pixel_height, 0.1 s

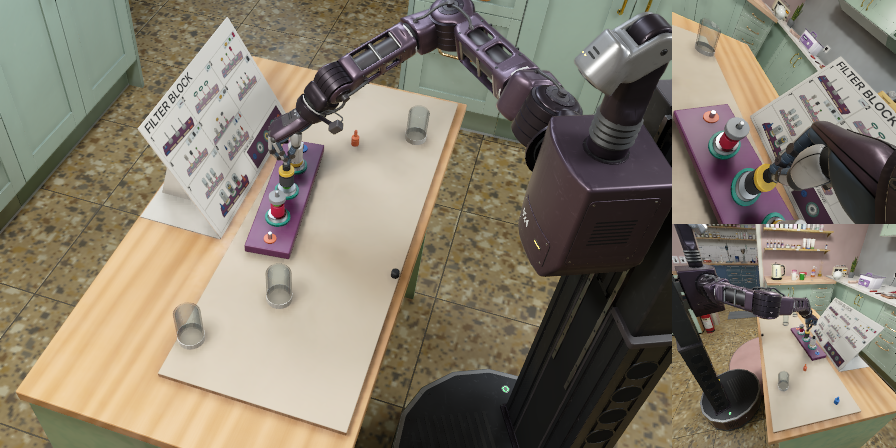R -67 1040 1133, -1 100 0, -98 -1 -17, 0, tips 12 34 105, 20 38 104, 5 41 104, -8 35 51, -18 34 46. Base. Camera 1168, 3 74 68, 100 -4 0

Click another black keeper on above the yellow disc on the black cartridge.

R285158128500500499500t502510497i499498499m500498499r500500500l500500500 B500500500
